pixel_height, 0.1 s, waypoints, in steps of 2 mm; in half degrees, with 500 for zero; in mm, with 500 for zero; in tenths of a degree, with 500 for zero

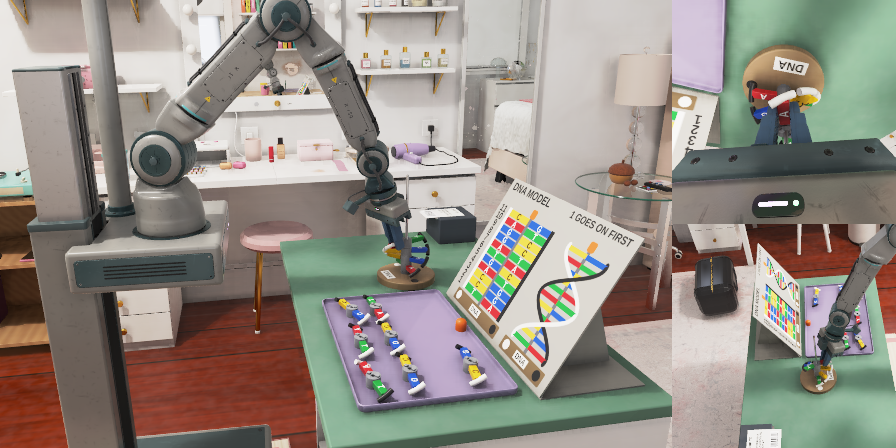R 135 468 1325, 26 95 18, -56 0 83, 13. Base. Camera 1319, -1 30 95, 100 2 0

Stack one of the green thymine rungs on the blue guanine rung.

R395243424500500500487 B500500500
